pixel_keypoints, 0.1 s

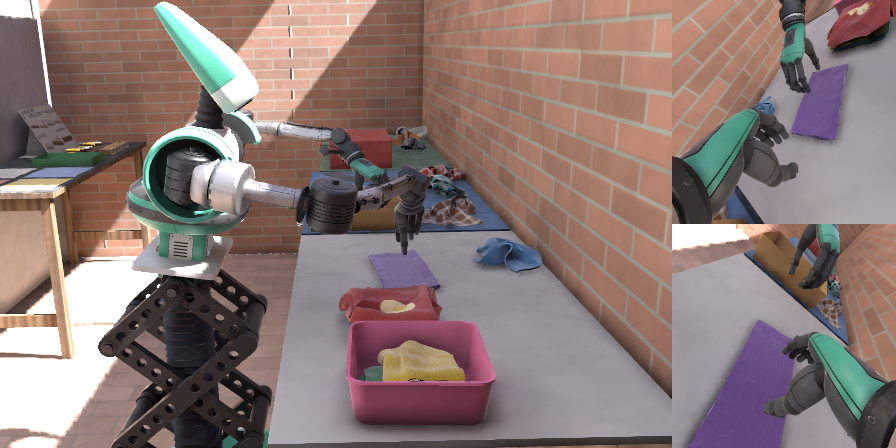R 173 50 1731, 2 95 30, 0 -30 95, 80, tips 15 -1 124, 21 94 125, 4 94 125, -13 95 121, -28 96 107. L 104 -59 1935, 12 98 17, -73 -3 68, 40, tips 15 -20 124, 21 -74 125, 4 -74 126, -12 -75 122, -27 -77 109. Base. Camera 600, -2 -96 -27

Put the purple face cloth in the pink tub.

R565462501567538501562519501t500500500i500500500m500500500r500500500l500500500 L530408500526468501543469498t500500500i500500500m500500500r500500500l500500500 B500500500
